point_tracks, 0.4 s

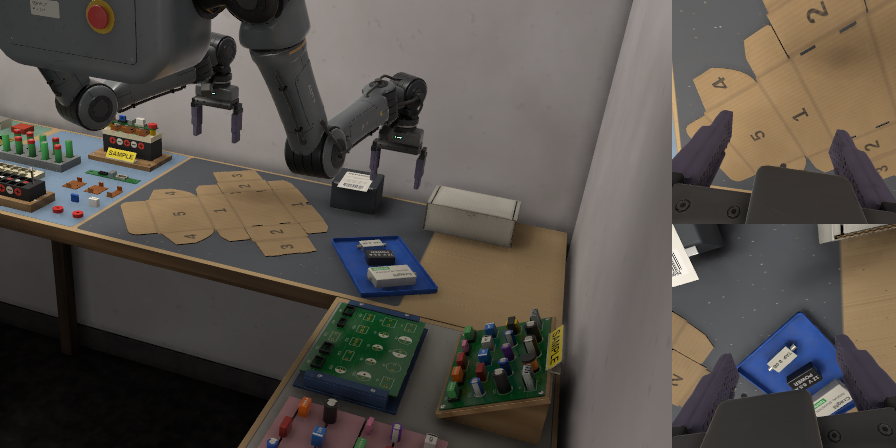R 138 -106 1633, -9 90 42, 95 21 -25, 94. L -296 -223 1734, -9 90 42, 95 21 -25, 94. Base. Camera 736, 9 -90 -42
0: (401.0, 128.1, 1.582)
1: (370.9, 172.9, 1.647)
2: (418.3, 182.3, 1.618)
10: (216.3, 84.8, 1.684)
11: (236.5, 136.8, 1.720)
12: (194.8, 128.7, 1.748)
base: (0.000, 0.000, 0.000)

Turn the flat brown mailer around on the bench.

0: (378.8, 130.9, 1.565)
1: (366.0, 176.7, 1.640)
2: (396.8, 179.3, 1.618)
10: (201.2, 85.7, 1.686)
11: (221.3, 132.3, 1.743)
12: (194.7, 128.8, 1.764)
